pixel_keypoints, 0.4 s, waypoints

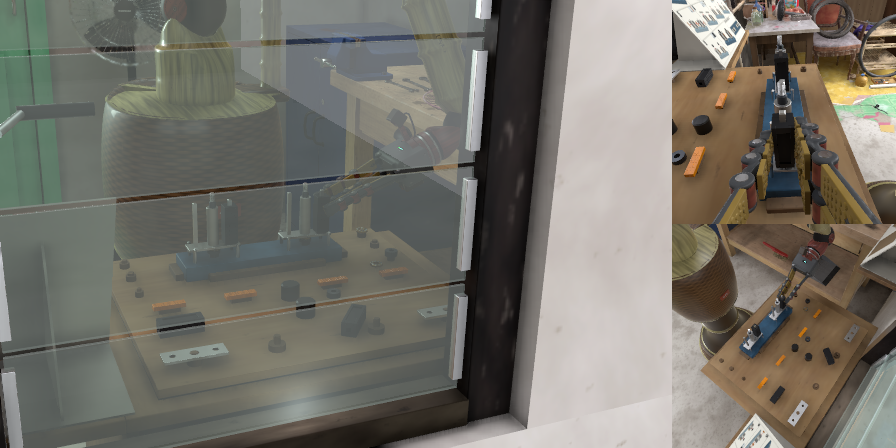R -7 -35 1524, -85 49 -19, -38 -32 87, 20. Base. Camera 596, 2 -94 -34

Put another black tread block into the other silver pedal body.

R554418500501475496489461503 B500500500
